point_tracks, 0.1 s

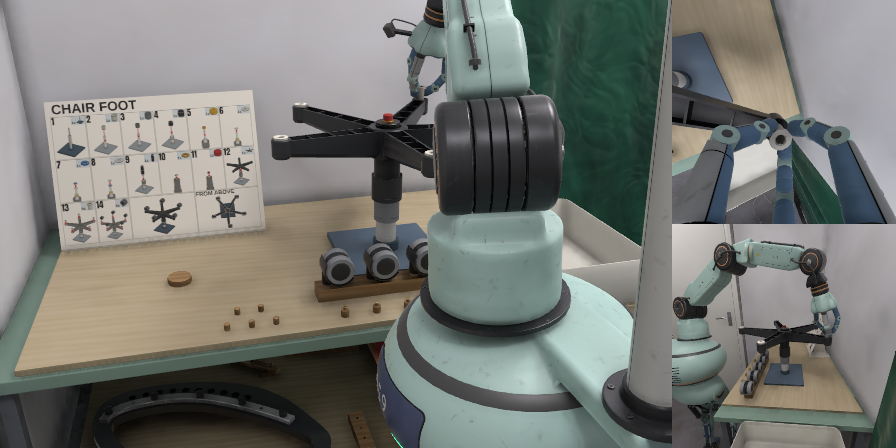R 178 -290 1361, -16 75 64, 55 -47 69, 14, tips 0 -17 146, 11 6 145, -13 9 146. Base. Camera 581, -2 -92 -40
0: (432.5, 34.5, 1.285)
1: (414.4, 89.9, 1.350)
2: (421.8, 84.8, 1.373)
3: (0.000, -0.017, 0.146)
4: (0.011, 0.006, 0.145)
5: (-0.013, 0.009, 0.146)
base: (0.000, 0.000, 0.000)

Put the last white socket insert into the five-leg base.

0: (432.4, 34.9, 1.285)
1: (415.9, 89.3, 1.355)
2: (420.2, 86.3, 1.368)
3: (0.000, -0.012, 0.144)
4: (0.009, 0.005, 0.143)
5: (-0.009, 0.003, 0.144)
